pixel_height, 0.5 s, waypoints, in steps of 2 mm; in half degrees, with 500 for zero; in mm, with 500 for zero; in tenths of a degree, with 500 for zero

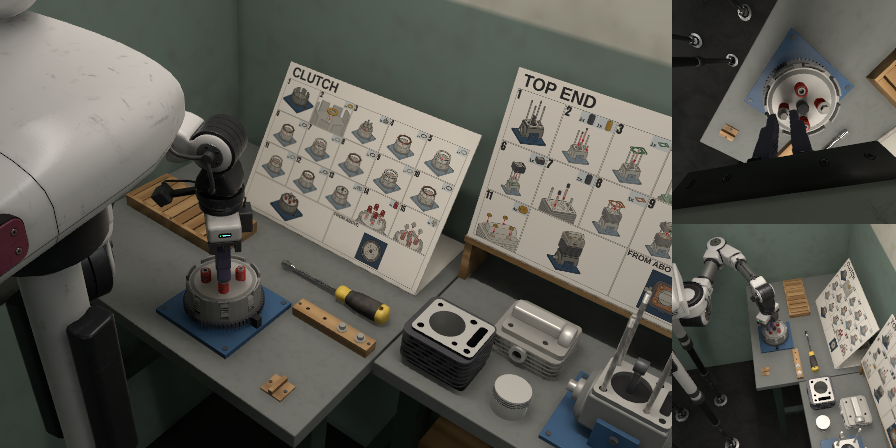R -131 727 855, 0 100 0, -22 0 98, 16. Base. Camera 1643, 4 59 80, 100 -6 0

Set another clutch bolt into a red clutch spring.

R253267462500419500503 B500500500
